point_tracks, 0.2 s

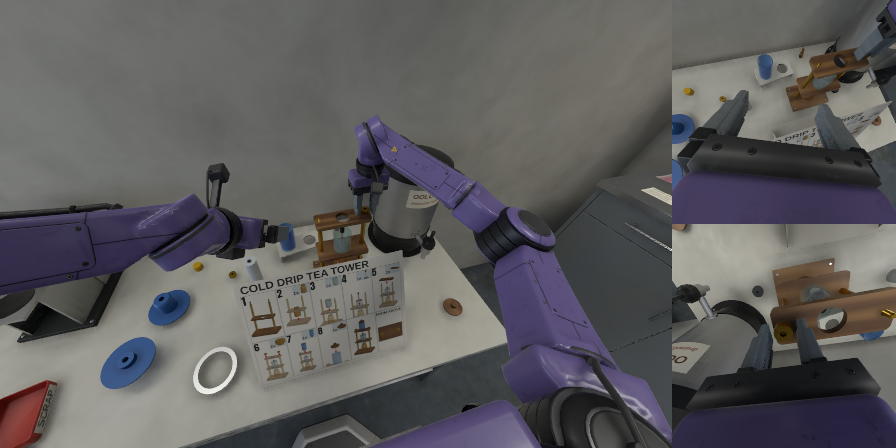R 84 -45 658, 0 71 70, -97 18 -18, 35. L -157 12 477, 13 2 99, 98 13 -13, 94. Base. Camera 730, 0 -71 -70
0: (368.2, 171.0, 0.574)
1: (373.1, 205.8, 0.664)
2: (355.0, 209.1, 0.653)
10: (224.2, 229.4, 0.358)
11: (285.6, 232.5, 0.469)
12: (234.1, 225.4, 0.484)
base: (0.000, 0.000, 0.000)

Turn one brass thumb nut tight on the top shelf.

0: (368.3, 171.0, 0.575)
1: (373.1, 205.7, 0.664)
2: (355.1, 209.2, 0.653)
